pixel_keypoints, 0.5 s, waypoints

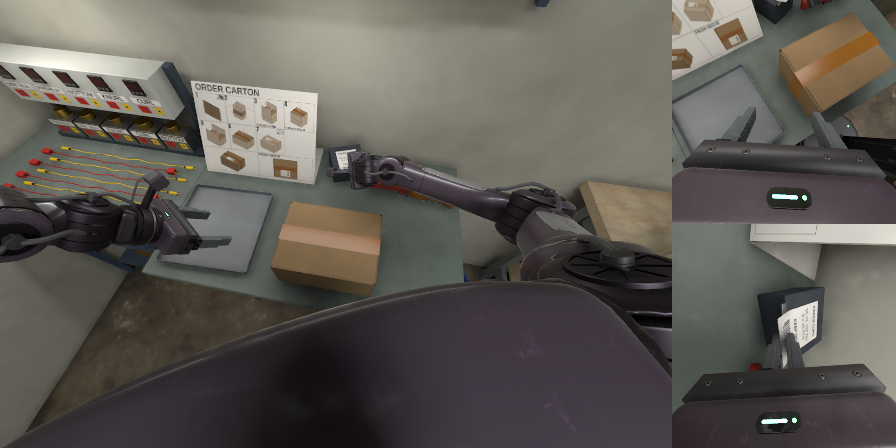R 54 -187 828, -13 -24 96, -13 -96 -26, 8. L -269 7 533, 42 4 90, 70 62 -35, 80. Base. Head -17 60. Camera 715, 0 -50 -87

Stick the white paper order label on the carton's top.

R522416498515419497514411500 L318500502390525501366483501 B500500500
